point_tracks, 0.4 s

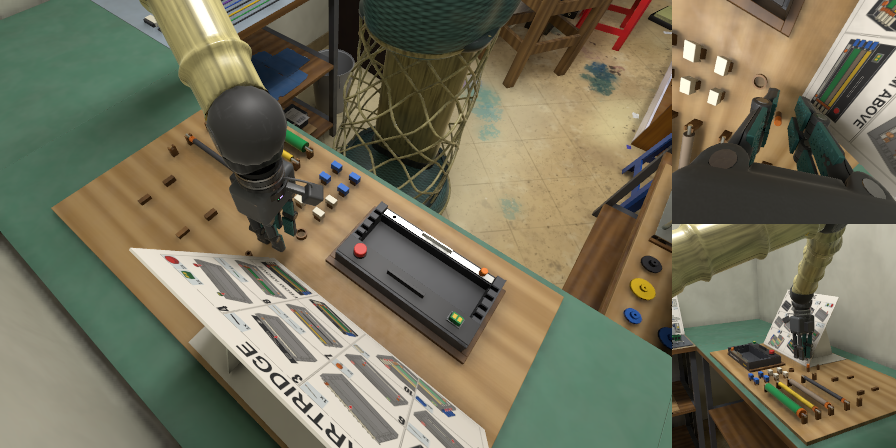R -101 12 586, -1 53 85, -49 74 -46, 24. Camera 585, 1 -52 -85
0: (263.5, 186.3, 0.484)
1: (282.7, 220.6, 0.596)
2: (268.1, 239.8, 0.576)

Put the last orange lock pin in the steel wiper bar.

0: (262.6, 186.3, 0.487)
1: (281.7, 220.4, 0.599)
2: (267.0, 239.5, 0.579)
